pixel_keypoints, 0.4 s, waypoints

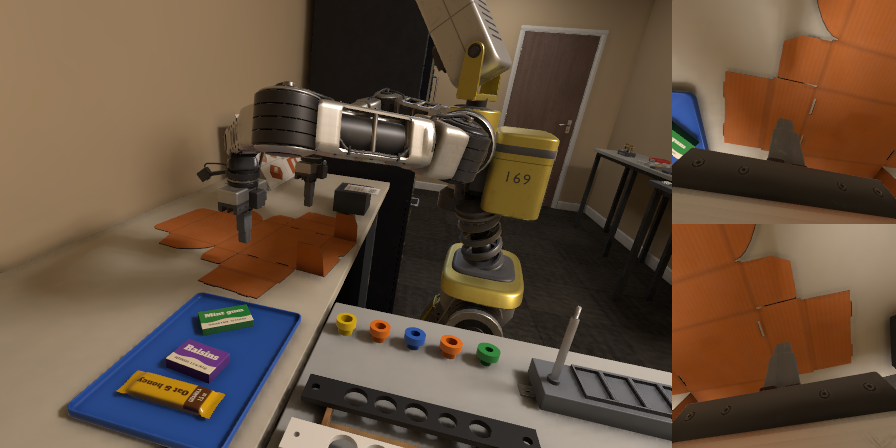R -81 -65 1145, -10 95 31, 37 -25 89, 0. L -201 28 861, -7 92 39, 38 -33 86, 0. Base. Camera 1277, 9 -93 -34

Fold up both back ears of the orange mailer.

R460414555457472561460469560 L372460502376537496368543488 B500500500
